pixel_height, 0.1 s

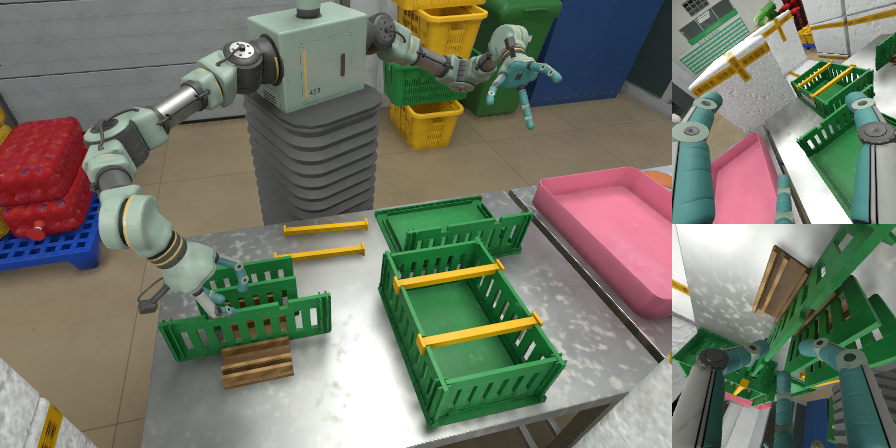R -203 599 463, 43 90 10, -21 0 98, 40, tips 0 -28 146, 24 14 147, -24 14 146. L 449 419 904, -7 29 -96, -100 -2 6, 142, tips 0 82 147, 71 -41 147, -71 -41 147. Base. Camera 776, 0 67 75, 100 1 0

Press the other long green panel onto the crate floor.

R230299173500500500501t500500500i500500500m500500500 L524101357 B500500500
